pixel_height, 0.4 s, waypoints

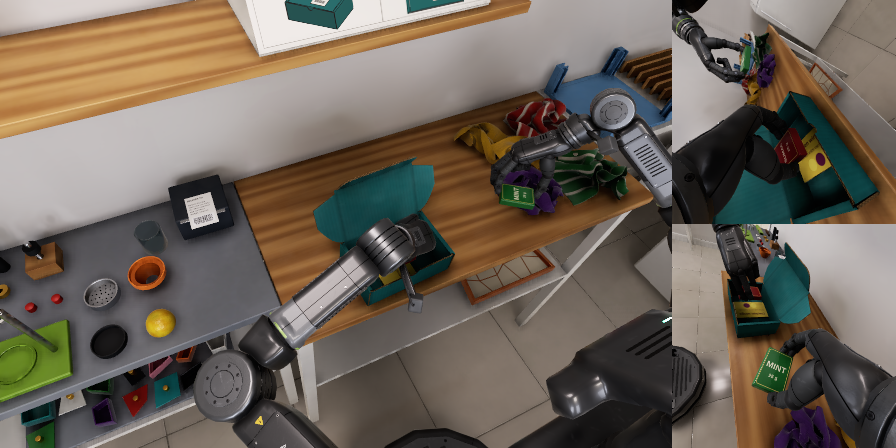R 396 682 593, -6 97 -24, -97 0 24, 64, tips 14 7 124, 24 85 126, 7 86 125, -10 43 56, -22 42 51. L 147 738 472, -19 90 39, -90 0 -44, 45, tips 15 -15 124, 24 -75 125, 7 -75 125, -10 -42 56, -22 -41 51. Base. Camera 833, 1 81 59, 100 -1 0

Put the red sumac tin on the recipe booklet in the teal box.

R516189151500500500485t502535494i499483498m499483497r500500500l500500500 L402247089501500500485t501478496i499512498m500511497r500500500l500500500 B500500500
